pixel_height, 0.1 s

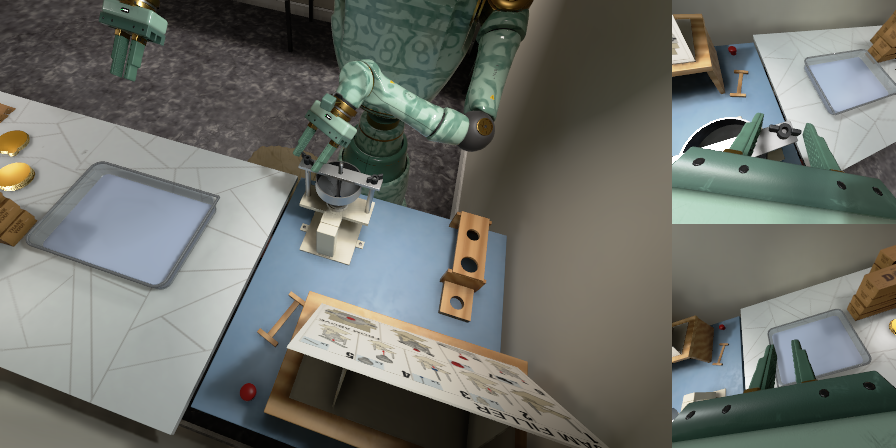R -402 440 612, -29 65 -71, -92 1 38, 22. L -37 600 543, -54 67 -50, -67 1 74, 56. Base. Camera 875, 4 85 52, 100 -5 0

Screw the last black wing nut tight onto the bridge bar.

R123071435 L309154283 B500500500
